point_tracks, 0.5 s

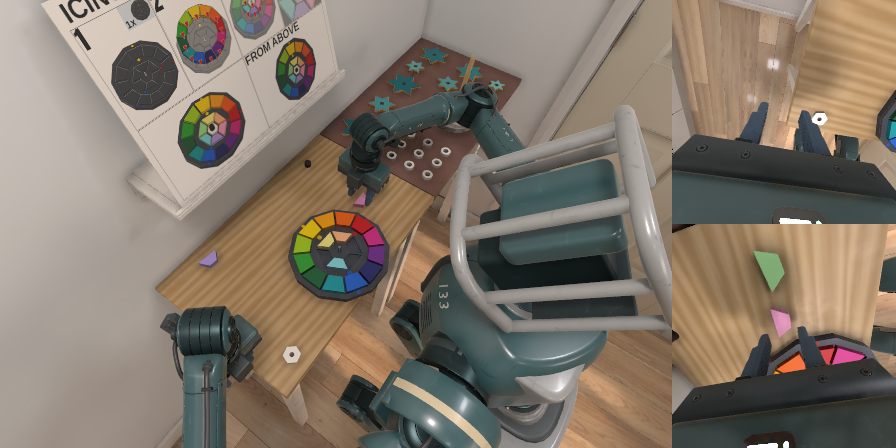R 59 -69 967, -3 54 84, 80 51 -30, 38. L -173 251 693, -2 54 84, 62 -66 43, 43. Base. Camera 819, 2 -54 -84
0: (363.8, 161.3, 0.866)
1: (349.5, 188.6, 0.976)
2: (369.2, 200.4, 0.959)
10: (220.2, 348.6, 0.592)
11: (248.3, 352.6, 0.707)
12: (221.9, 382.2, 0.679)
base: (0.000, 0.000, 0.000)

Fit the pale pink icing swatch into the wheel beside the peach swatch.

0: (366.6, 160.4, 0.878)
1: (352.4, 187.4, 0.988)
2: (371.9, 199.0, 0.970)
10: (220.1, 348.6, 0.592)
11: (248.2, 352.7, 0.707)
12: (221.8, 382.3, 0.679)
